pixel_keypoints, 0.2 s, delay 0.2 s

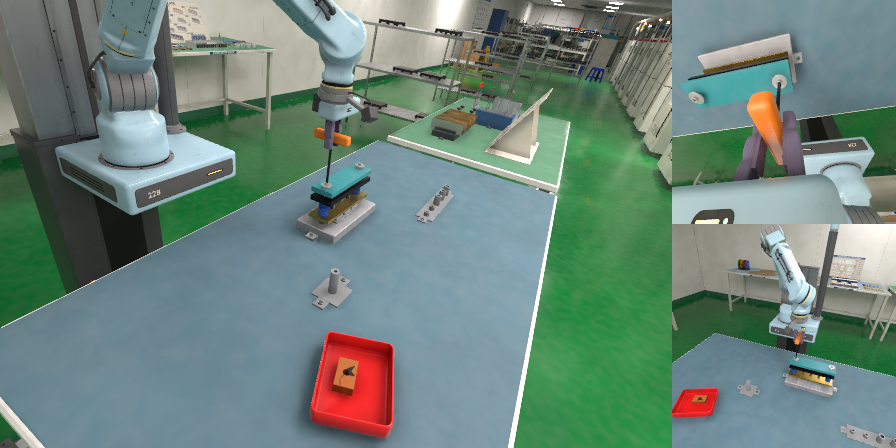R -13 -173 775, -12 84 53, -51 40 -76, 17. Base. Camera 486, 13 -85 -52

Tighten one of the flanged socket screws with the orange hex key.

R498289507495376491486376521 B500500500
